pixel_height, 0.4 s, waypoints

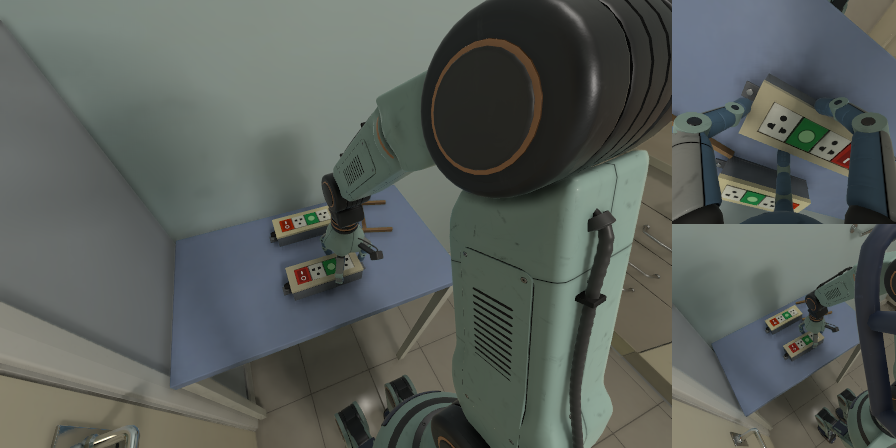R 19 577 369, 0 100 -1, -94 0 -34, 80, tips 0 -48 146, 41 23 147, -42 24 147. Base. Camera 630, 0 76 66, 100 0 0

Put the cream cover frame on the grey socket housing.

R342262052501499500510t500494500i505503500m495503500 B500500500
